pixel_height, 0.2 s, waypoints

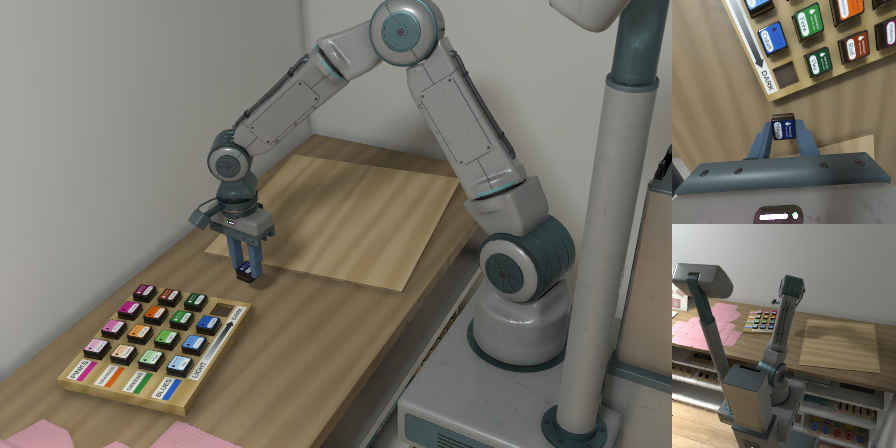R -199 796 1117, 0 100 0, -82 0 57, 32. Base. Camera 877, -3 54 84, 100 5 0

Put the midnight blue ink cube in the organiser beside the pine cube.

R225282073500477500488 B500500500
